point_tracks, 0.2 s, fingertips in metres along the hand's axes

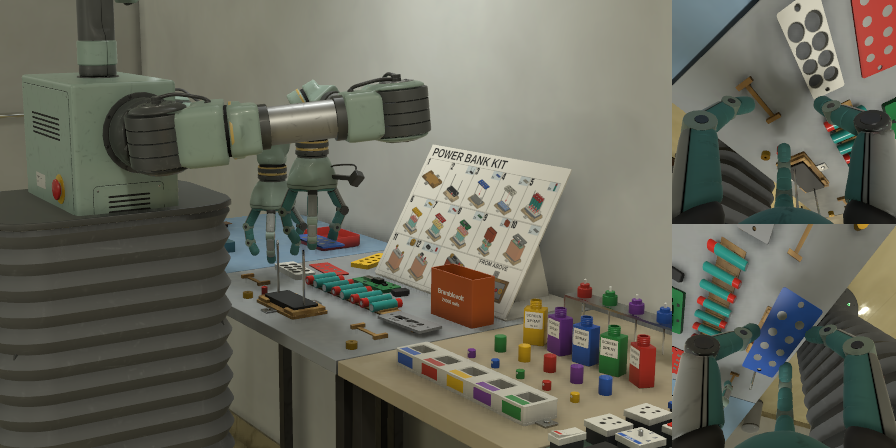R -41 25 2011, 1 98 20, -86 11 -51, 56, tips 0 -38 146, 29 19 146, -29 19 146. L -128 56 2291, 0 98 20, 88 -10 46, 75, tips 0 46 147, 39 -23 147, -39 -22 147. Base. Camera 577, -1 -98 -20
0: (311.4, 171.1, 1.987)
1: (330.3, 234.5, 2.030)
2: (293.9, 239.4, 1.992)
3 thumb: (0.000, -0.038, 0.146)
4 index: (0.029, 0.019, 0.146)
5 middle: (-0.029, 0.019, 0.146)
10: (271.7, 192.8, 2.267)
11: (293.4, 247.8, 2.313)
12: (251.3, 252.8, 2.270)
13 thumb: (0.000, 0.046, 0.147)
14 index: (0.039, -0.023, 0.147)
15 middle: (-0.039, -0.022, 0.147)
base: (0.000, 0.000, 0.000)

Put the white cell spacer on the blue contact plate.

0: (289.5, 167.9, 2.034)
1: (304.8, 230.4, 2.073)
2: (275.7, 234.0, 2.042)
3 thumb: (0.000, -0.030, 0.144)
4 index: (0.026, 0.012, 0.144)
5 middle: (-0.026, 0.013, 0.144)
10: (284.5, 194.2, 2.318)
11: (305.8, 248.1, 2.363)
12: (264.1, 252.8, 2.320)
13 thumb: (0.000, 0.047, 0.146)
14 index: (0.040, -0.023, 0.147)
15 middle: (-0.040, -0.023, 0.147)
